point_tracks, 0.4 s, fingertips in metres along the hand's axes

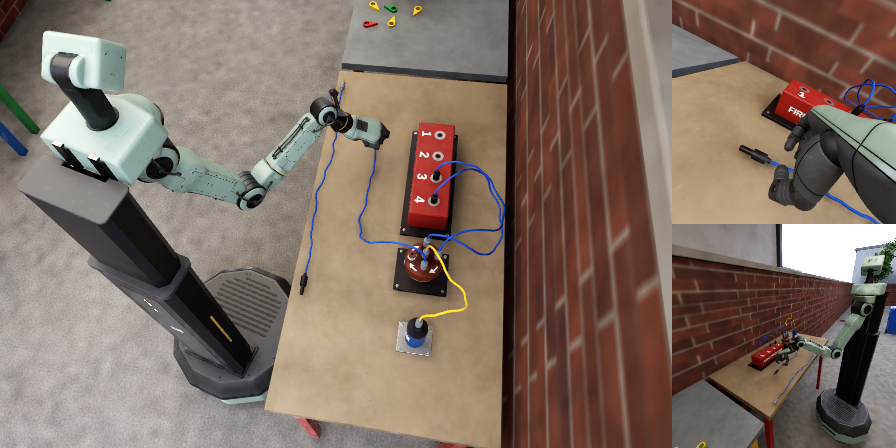R 117 -289 1772, 13 27 95, 98 8 -16, 15, tips 22 33 129, 23 80 131, 8 52 90, -14 48 80. Base. Camera 2345, -6 -48 -88
0: (366.5, 123.0, 1.658)
1: (364.0, 138.6, 1.775)
2: (374.1, 139.1, 1.770)
3 thumb: (0.022, 0.033, 0.129)
4 index: (0.023, 0.080, 0.131)
5 middle: (0.008, 0.052, 0.090)
6 ring: (-0.014, 0.048, 0.080)
base: (0.000, 0.000, 0.000)

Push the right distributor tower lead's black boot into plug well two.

0: (375.2, 126.5, 1.673)
1: (371.5, 140.7, 1.791)
2: (381.6, 141.4, 1.786)
4 index: (0.023, 0.081, 0.131)
